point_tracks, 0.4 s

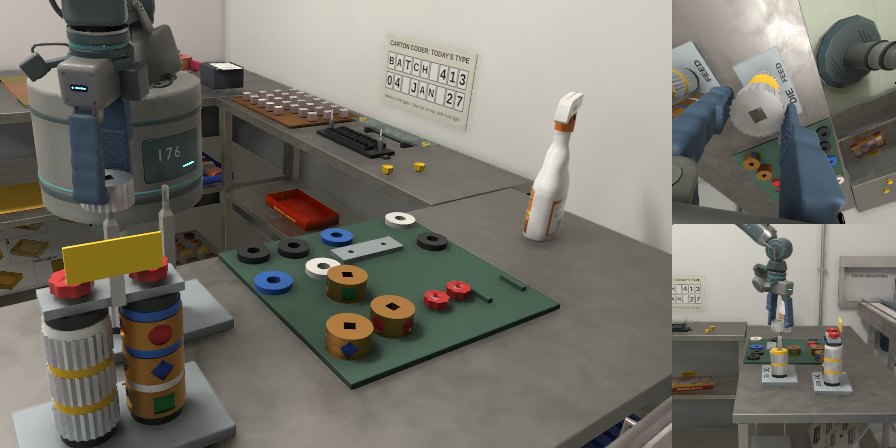R -265 -60 746, -6 87 49, 10 -49 87, 60. Camera 477, 7 -91 -41
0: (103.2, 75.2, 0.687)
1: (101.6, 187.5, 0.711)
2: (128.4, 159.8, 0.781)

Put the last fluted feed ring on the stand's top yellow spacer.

0: (107.5, 119.6, 0.707)
1: (108.5, 224.0, 0.738)
2: (129.1, 199.9, 0.794)
